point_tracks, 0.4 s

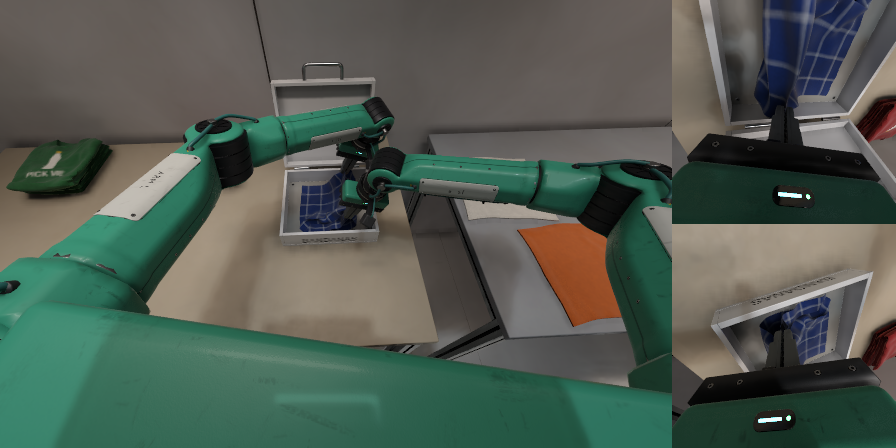R 36 -28 716, -33 39 86, -94 -15 -30, 2. L 28 -170 813, -33 43 84, -95 -15 -29, 2. Base. Head 8 55. Camera 1473, 0 -57 -82
0: (367.2, 190.7, 0.613)
1: (351.7, 213.3, 0.719)
2: (344.3, 212.0, 0.713)
10: (359.9, 141.7, 0.712)
11: (340.9, 167.6, 0.810)
12: (347.5, 169.0, 0.816)
base: (0.000, 0.000, 0.000)
head: (0.139, 0.960)

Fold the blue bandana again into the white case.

0: (346.2, 171.9, 0.560)
1: (336.9, 199.8, 0.668)
2: (329.2, 198.8, 0.663)
10: (341.4, 121.5, 0.660)
11: (327.4, 152.9, 0.762)
12: (334.5, 154.0, 0.766)
